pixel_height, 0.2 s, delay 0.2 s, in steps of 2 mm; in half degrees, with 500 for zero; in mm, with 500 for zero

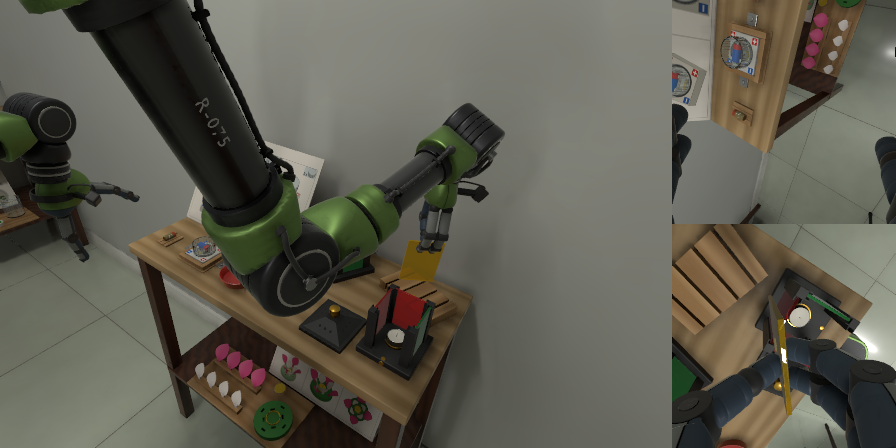R 196 402 595, -6 99 -11, 2 -11 -99, 0, tips 0 -9 144, 12 7 146, -12 7 146. L -446 429 653, 21 86 45, -37 50 -78, 126, tips 0 75 145, 12 -74 147, -12 -74 147. Camera 1457, 3 52 85, 100 -6 0

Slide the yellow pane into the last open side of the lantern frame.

R415254531499540504500t500513493i500489495m500489495 L106223514
